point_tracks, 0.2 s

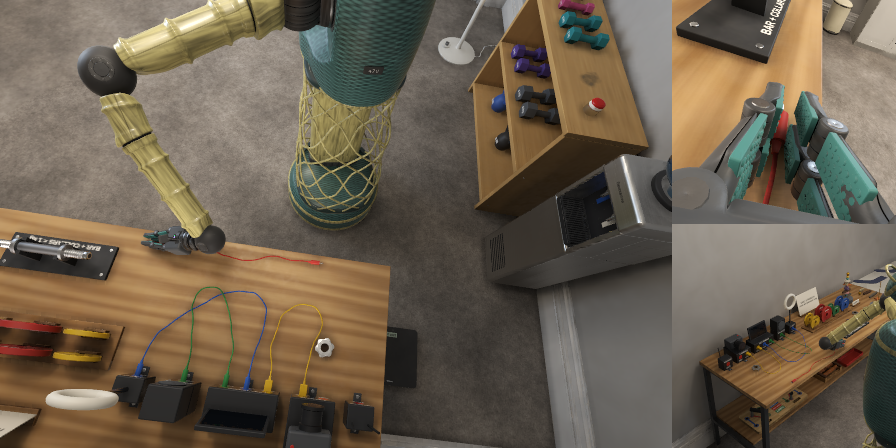R -595 56 1018, -94 4 33, 10 -92 38, 13. Base. Camera 1055, 11 -37 -92
0: (180.7, 239.4, 0.978)
1: (150.1, 244.9, 1.012)
2: (153.4, 235.4, 1.024)
base: (0.000, 0.000, 0.000)

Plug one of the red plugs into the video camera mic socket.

0: (180.6, 238.9, 0.967)
1: (150.1, 244.1, 1.001)
2: (152.7, 236.3, 1.011)
